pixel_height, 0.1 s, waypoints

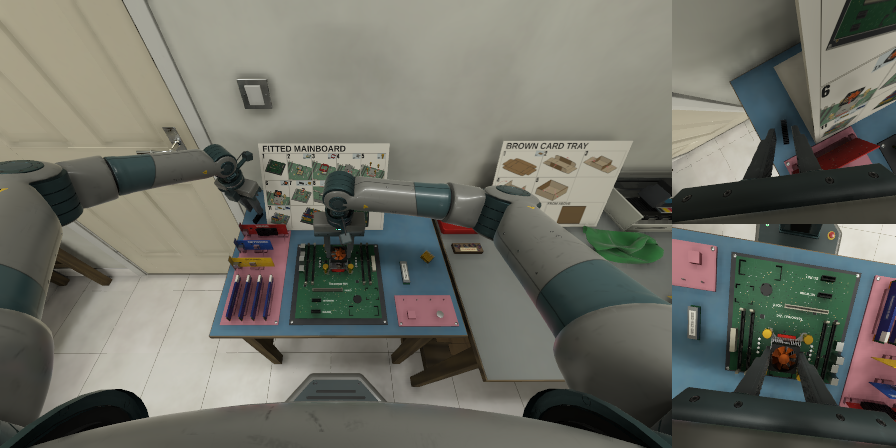R 9 639 385, 0 100 0, -100 0 0, 49. L -294 666 585, 7 98 20, 94 0 -35, 29. Base. Head 0 52. Camera 722, 0 79 61, 100 0 0

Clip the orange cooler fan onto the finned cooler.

R338254070501499501490 L254208057499499501500 B500500500 E502497
